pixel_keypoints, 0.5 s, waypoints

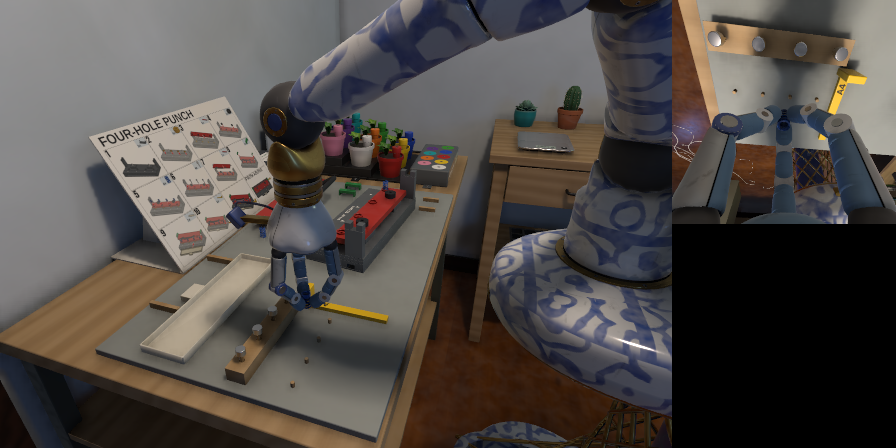R -42 102 585, 3 89 45, 70 -33 63, 8, tips 0 -12 146, 10 6 146, -11 6 146. Base. Camera 453, -3 -89 -45

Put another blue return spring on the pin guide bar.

R494379733492482722500478706t500507497i494495497m507495497 B500500500
